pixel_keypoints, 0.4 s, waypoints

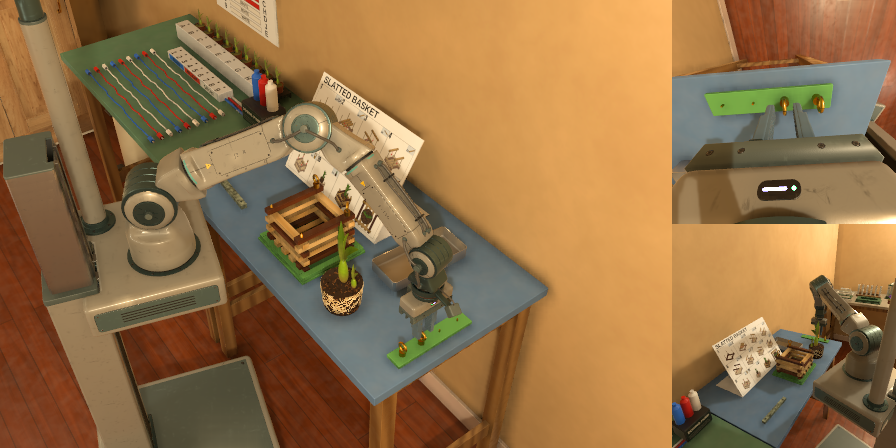R 192 232 1599, 1 75 66, -81 40 -43, 26. Base. Camera 1298, -2 -75 -66

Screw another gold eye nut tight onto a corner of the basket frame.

R588610510592658509577672509 B500500500
